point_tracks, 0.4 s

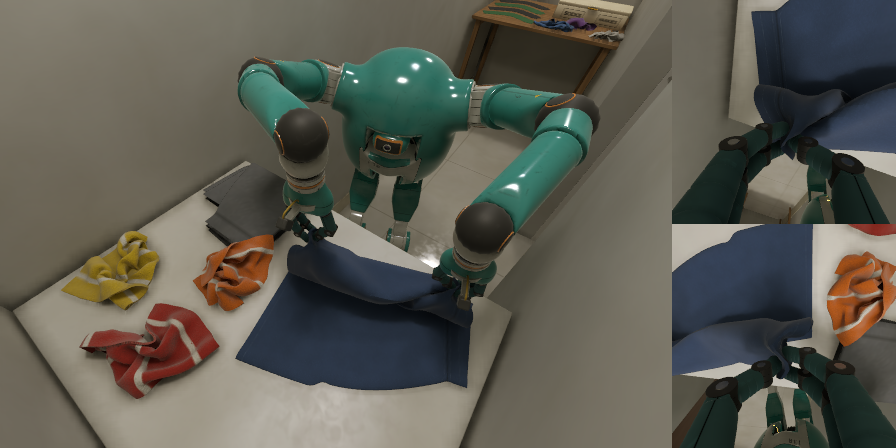R -47 19 605, 0 59 80, -91 -34 25, 0, tips 0 -9 145, 12 5 145, -12 3 145. L 247 128 620, 18 52 83, -92 -21 33, 0, tips 0 11 145, 12 -2 146, -12 -3 146. Base. Camera 1490, 2 -65 -76
0: (306.8, 191.5, 0.509)
1: (315.7, 234.3, 0.603)
2: (306.7, 230.8, 0.608)
3: (0.000, -0.009, 0.145)
4: (0.012, 0.005, 0.145)
5: (-0.012, 0.003, 0.145)
10: (467.4, 261.4, 0.520)
11: (451.6, 284.6, 0.624)
12: (462.0, 287.3, 0.617)
13: (0.000, 0.011, 0.145)
14: (0.012, -0.002, 0.146)
15: (-0.012, -0.003, 0.146)
base: (0.000, 0.000, 0.000)

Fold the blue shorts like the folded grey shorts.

0: (299.9, 179.1, 0.528)
1: (310.0, 222.5, 0.622)
2: (301.6, 218.9, 0.628)
3: (0.000, 0.017, 0.129)
4: (0.012, -0.013, 0.135)
5: (-0.012, -0.016, 0.135)
10: (455.1, 253.3, 0.530)
11: (441.7, 277.4, 0.633)
12: (451.8, 280.4, 0.626)
13: (0.000, -0.016, 0.129)
14: (0.012, 0.019, 0.134)
15: (-0.012, 0.017, 0.134)
base: (0.019, -0.009, 0.047)
